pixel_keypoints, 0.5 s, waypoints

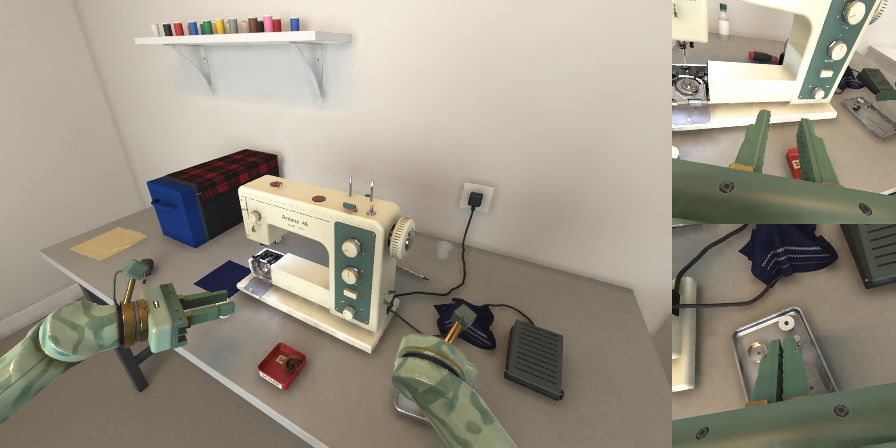R 186 248 546, 36 33 87, 86 25 -45, 2. L -204 142 548, 77 -5 63, 60 39 -70, 27. Base. Head 19 29. Camera 551, 0 -87 -49

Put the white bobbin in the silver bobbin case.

R602691585593679579619695559 B500500500
